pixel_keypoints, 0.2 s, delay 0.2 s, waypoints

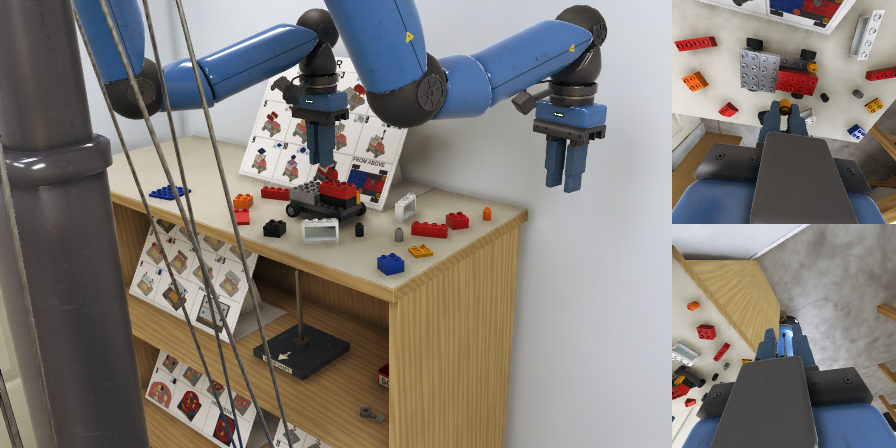R 353 -67 1046, 3 93 36, 56 29 -78, 24. L -27 -121 1230, 2 93 37, 76 22 -61, 14. Base. Camera 458, -3 -93 -36

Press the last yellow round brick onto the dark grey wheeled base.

R732319500 L495329483503429487494426480 B500500500
